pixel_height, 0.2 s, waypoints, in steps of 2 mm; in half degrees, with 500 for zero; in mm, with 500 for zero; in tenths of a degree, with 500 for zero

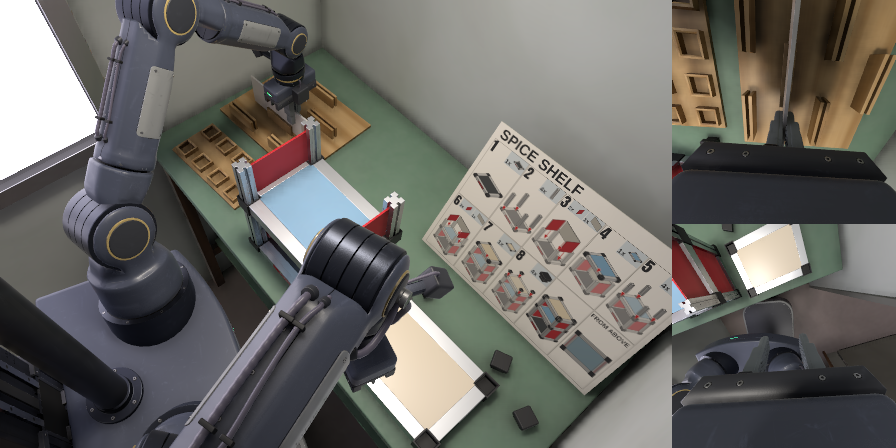R 15 601 194, 0 100 0, 41 0 -91, 42. L -98 892 856, 0 100 0, 73 0 69, 3. Base. Camera 1746, 0 85 53, 100 0 0

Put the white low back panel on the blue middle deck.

R348357572500499500500 L292107442500500501497 B500500500
